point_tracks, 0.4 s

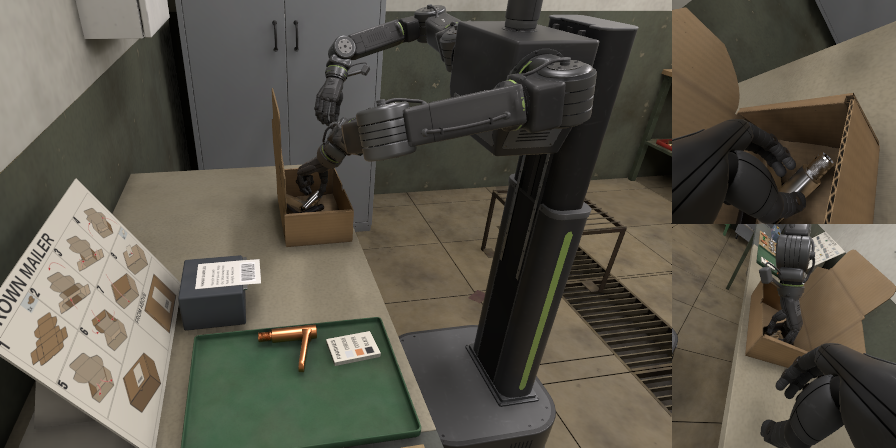R -7 -302 1380, -2 87 50, -34 47 -82, 32, tips 12 17 104, 18 62 105, 4 61 105, -11 62 102, -24 63 92. L -59 -83 1243, -2 86 51, 88 26 -40, 23, tips 12 -21 105, 20 -56 105, 6 -57 104, -8 -36 47, -18 -35 43. Base. Camera 1398, 2 -86 -51
0: (333.1, 77.1, 1.320)
1: (335.5, 116.7, 1.401)
2: (329.5, 121.8, 1.359)
3: (0.012, 0.017, 0.104)
4: (0.018, 0.062, 0.105)
5: (0.004, 0.061, 0.105)
6: (-0.011, 0.062, 0.102)
7: (-0.024, 0.063, 0.092)
10: (312.3, 148.2, 1.182)
11: (319.5, 193.2, 1.234)
12: (305.5, 189.5, 1.251)
13: (0.012, -0.021, 0.105)
14: (0.020, -0.056, 0.105)
15: (0.006, -0.057, 0.104)
16: (-0.008, -0.036, 0.047)
17: (-0.018, -0.035, 0.043)
base: (0.000, 0.000, 0.000)

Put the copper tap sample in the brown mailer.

0: (333.3, 77.1, 1.320)
1: (335.6, 116.7, 1.401)
2: (329.6, 121.7, 1.359)
3: (0.012, 0.018, 0.104)
4: (0.017, 0.061, 0.105)
5: (0.003, 0.061, 0.105)
7: (-0.023, 0.063, 0.092)
10: (314.6, 118.7, 1.113)
11: (324.1, 168.2, 1.163)
12: (305.7, 163.8, 1.184)
13: (0.012, -0.017, 0.104)
14: (0.020, -0.062, 0.105)
15: (0.005, -0.062, 0.105)
16: (-0.008, -0.034, 0.053)
17: (-0.018, -0.033, 0.048)
